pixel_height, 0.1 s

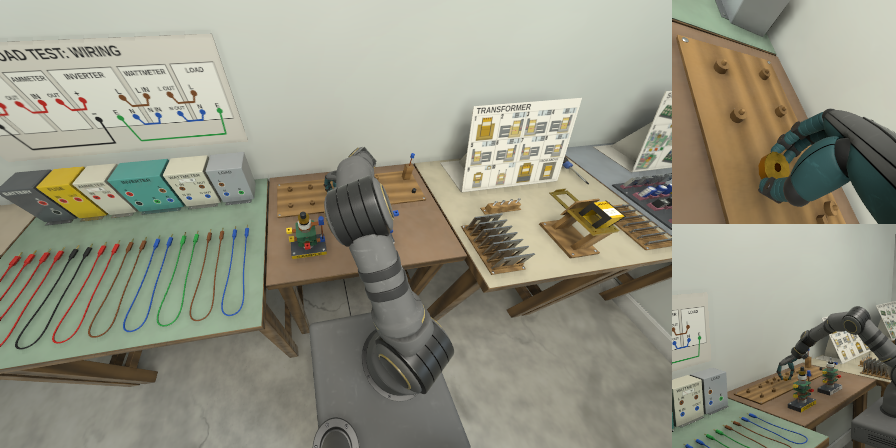R -8 563 578, 0 100 0, -64 0 77, 24, tips 13 21 105, 20 57 106, 5 58 105. Base. Head -10 52. Camera 613, 0 79 61, 100 0 0

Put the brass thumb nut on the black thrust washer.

R336191077500466500485t501510497i499494499m500495499 B500500500
